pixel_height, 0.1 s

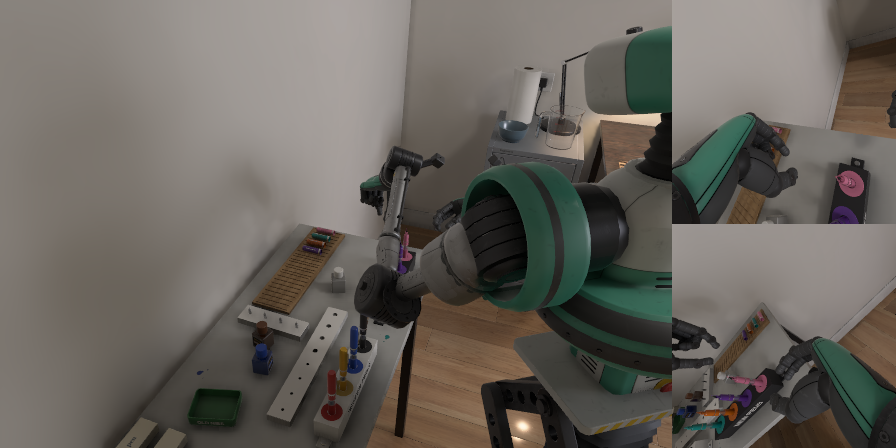R 283 735 1153, -71 30 -64, -51 40 76, 27, tips 15 26 124, 24 68 125, 6 67 125, -10 40 66, -22 39 60. L 118 681 1118, 0 100 0, 40 1 -92, 10, tips 15 -28 124, 16 -62 125, 6 -44 74, -10 -40 66, -22 -39 59. Base. Camera 840, 0 54 84, 100 0 0

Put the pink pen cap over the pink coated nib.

R443224104500500500501t500499500i500500500r500500500l500500500 L366207168500526500501t500499500i499497500m500501500r500500501l500500500 B500500500
